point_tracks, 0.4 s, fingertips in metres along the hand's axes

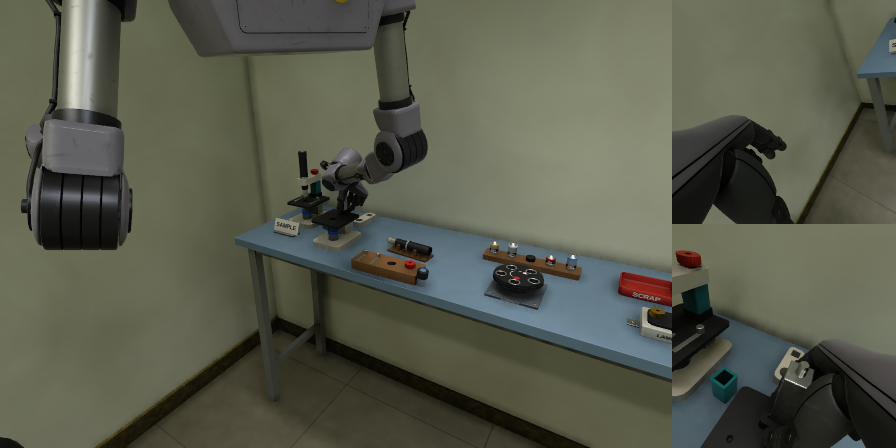R 27 -49 1349, -28 83 48, 57 -26 78, 28, tips 16 23 124, 22 66 126, 5 67 125, -12 43 56, -28 40 50. L -505 9 855, 5 92 38, 46 32 -83, 96, tips 15 12 123, 26 -105 124, 5 -106 125, -16 -106 122, -40 -102 103. Base. Camera 561, -4 -93 -37
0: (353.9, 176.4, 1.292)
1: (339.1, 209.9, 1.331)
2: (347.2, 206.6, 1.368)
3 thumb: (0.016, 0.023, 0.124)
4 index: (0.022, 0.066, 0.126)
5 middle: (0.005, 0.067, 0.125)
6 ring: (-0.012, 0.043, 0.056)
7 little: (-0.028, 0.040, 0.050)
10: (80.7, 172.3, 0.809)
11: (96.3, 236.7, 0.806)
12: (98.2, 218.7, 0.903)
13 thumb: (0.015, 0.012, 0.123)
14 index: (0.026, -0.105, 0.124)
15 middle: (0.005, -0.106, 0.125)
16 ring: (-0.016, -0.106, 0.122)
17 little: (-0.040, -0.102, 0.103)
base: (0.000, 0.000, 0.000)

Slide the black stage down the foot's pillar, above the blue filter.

0: (353.8, 177.3, 1.294)
1: (340.4, 210.2, 1.338)
2: (345.9, 207.9, 1.364)
3 thumb: (0.019, 0.047, 0.117)
4 index: (0.021, 0.054, 0.122)
5 middle: (0.005, 0.059, 0.122)
7 little: (-0.027, 0.040, 0.051)
10: (80.8, 172.3, 0.809)
11: (96.4, 236.7, 0.807)
12: (98.3, 218.6, 0.903)
